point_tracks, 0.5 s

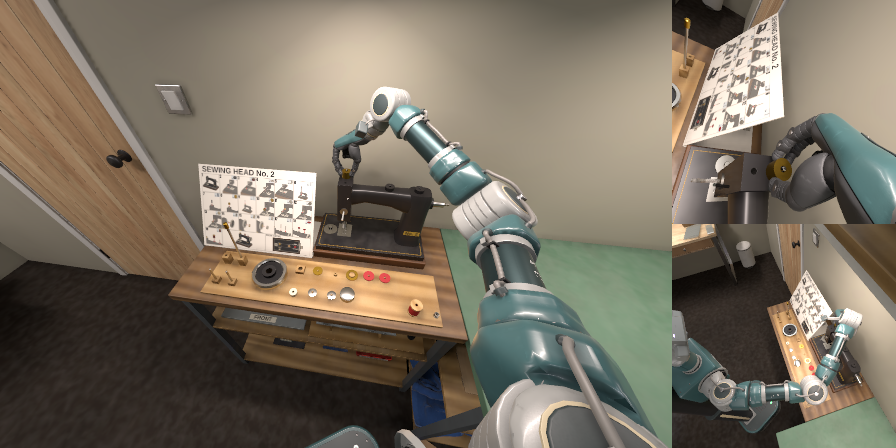R 31 -160 680, 1 72 69, -84 -37 40, 19, tips 14 28 124, 25 61 125, 6 64 126, -10 40 61, -21 40 55. Base. Head -21 44. Camera 655, 0 -72 -69
0: (346.2, 130.2, 0.597)
1: (350.8, 172.0, 0.672)
2: (339.8, 168.4, 0.688)
3: (0.014, 0.028, 0.124)
4: (0.025, 0.061, 0.125)
5: (0.006, 0.064, 0.126)
6: (-0.010, 0.040, 0.061)
7: (-0.021, 0.040, 0.055)
base: (0.000, 0.000, 0.000)
head: (-0.360, 0.762)

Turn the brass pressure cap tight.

0: (346.4, 129.6, 0.598)
1: (345.3, 171.7, 0.672)
2: (345.0, 167.7, 0.689)
3: (0.017, 0.048, 0.118)
4: (0.022, 0.050, 0.122)
5: (0.006, 0.053, 0.121)
6: (-0.010, 0.041, 0.058)
7: (-0.021, 0.040, 0.052)
